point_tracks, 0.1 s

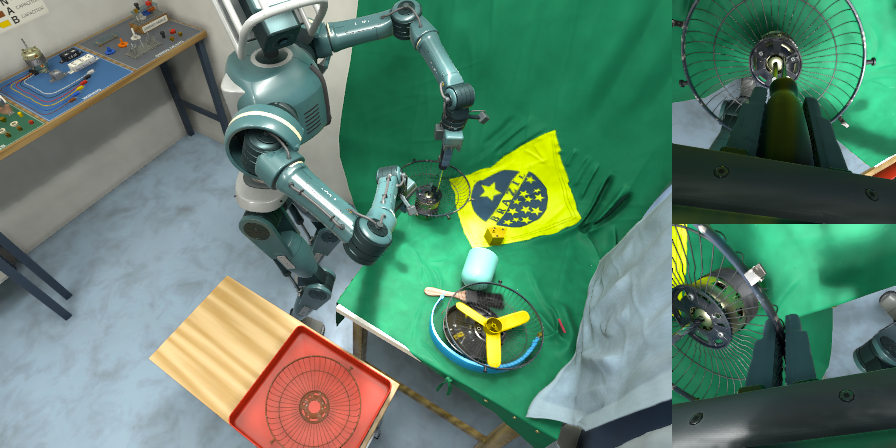R 219 -52 1272, 35 36 87, -69 72 -2, 5. L 327 -198 1198, 3 63 78, -8 78 -63, 29. Base. Camera 1820, -4 -62 -78
0: (395.7, 190.5, 1.168)
1: (406.5, 203.8, 1.272)
2: (401.0, 209.4, 1.272)
10: (452.0, 124.0, 1.105)
11: (444.9, 162.5, 1.182)
12: (443.3, 151.4, 1.213)
base: (0.000, 0.000, 0.000)

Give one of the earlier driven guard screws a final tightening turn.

0: (395.5, 190.6, 1.168)
1: (405.9, 204.1, 1.272)
2: (401.6, 208.7, 1.272)
10: (451.7, 124.7, 1.101)
11: (445.6, 159.7, 1.189)
12: (442.1, 155.5, 1.200)
